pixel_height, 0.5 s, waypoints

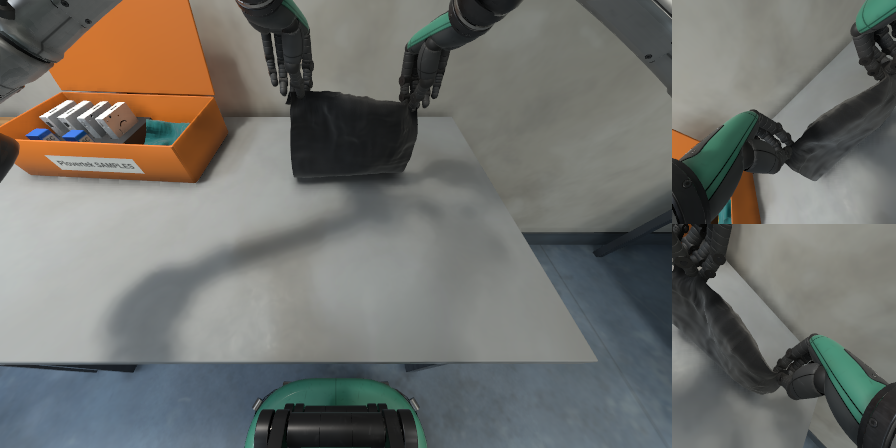R 137 195 415, 1 100 -2, -25 2 97, 0, tips 15 46 122, 24 54 126, 3 53 125, -13 47 121, -27 49 109. L -64 174 414, -1 100 0, -16 0 -99, 0, tips 18 -48 121, 25 -56 126, 4 -51 124, -13 -50 122, -27 -52 110. Base. Head 0 38. Camera 369, 0 80 60, 100 0 0

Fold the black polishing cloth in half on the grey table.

R410127145500500500500t505526485i495480491m502491495r500500500l500500500 L298115167500500500500t502476486i494518491m501505497r500500500 B500500500 E501500
